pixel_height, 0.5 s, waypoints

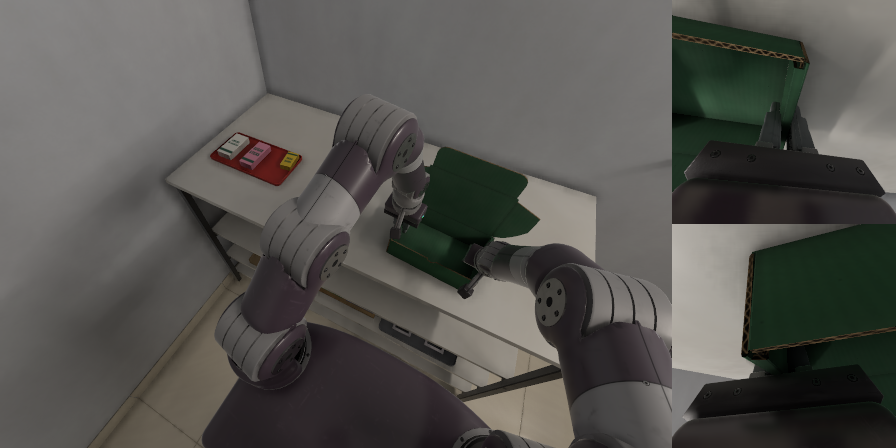R 384 697 372, 28 85 44, -84 0 55, 15. L 187 678 480, 12 98 17, -83 0 55, 14. Base. Head 29 54. Camera 722, 0 81 58, 100 0 0

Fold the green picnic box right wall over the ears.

R476264010500501500497 L401225043500501500497 E500500
